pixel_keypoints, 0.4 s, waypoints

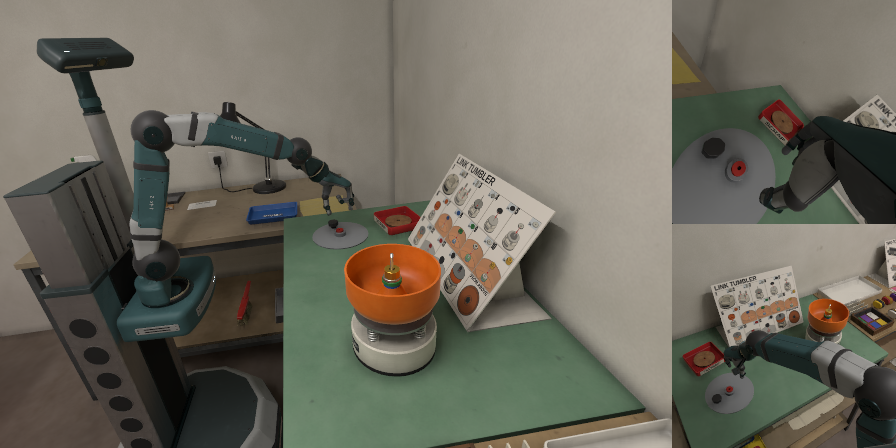R 12 -48 1146, 8 89 44, 93 -23 29, 37, tips 15 11 124, 15 83 125, 6 43 74. Camera 575, -8 -89 -44

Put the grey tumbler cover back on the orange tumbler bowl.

R499434543492490538510482543t500500500i500500500m499500500
